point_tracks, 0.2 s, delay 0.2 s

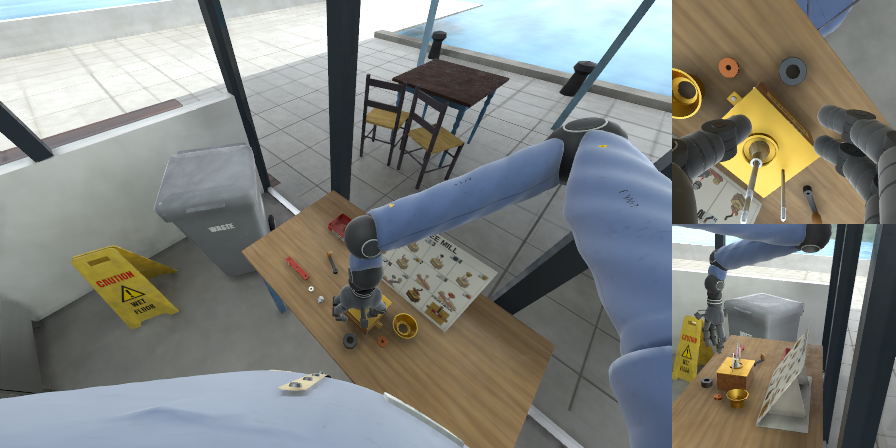R 65 276 746, -1 64 77, -100 -2 1, 58, tips 0 -41 177, 15 39 178, -15 40 178. Camera 947, 0 -64 -77
0: (359.4, 296.6, 0.654)
1: (368.7, 312.6, 0.746)
2: (343.6, 311.9, 0.747)
3: (0.000, -0.041, 0.177)
4: (0.015, 0.039, 0.178)
5: (-0.015, 0.040, 0.178)

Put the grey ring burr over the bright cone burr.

0: (353.6, 319.6, 0.701)
1: (362.8, 335.2, 0.786)
2: (339.7, 328.3, 0.800)
